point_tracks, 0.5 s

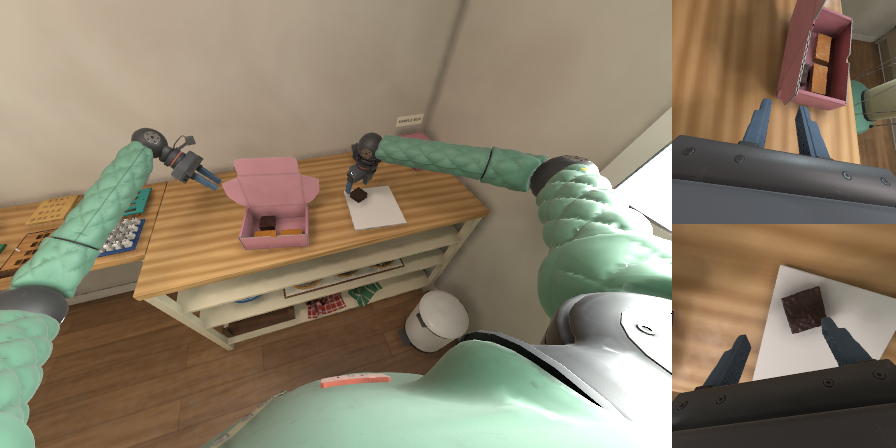R 86 -158 931, -15 49 86, 79 -47 40, 85. L -434 -146 807, 67 50 56, 8 70 -71, 30. Base. Head -15 49. Camera 711, 0 -65 -76
0: (363.3, 164.3, 0.828)
1: (346.1, 190.1, 0.910)
2: (365.1, 180.0, 0.952)
10: (179.4, 160.9, 0.740)
11: (212.4, 186.6, 0.789)
12: (216.6, 178.7, 0.825)
base: (0.000, 0.000, 0.000)
head: (-0.260, 0.855)

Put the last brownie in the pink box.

0: (368.2, 164.2, 0.868)
1: (351.6, 189.6, 0.947)
2: (368.1, 178.8, 0.994)
10: (179.4, 160.9, 0.740)
11: (212.4, 186.6, 0.789)
12: (216.7, 178.6, 0.824)
head: (-0.258, 0.855)
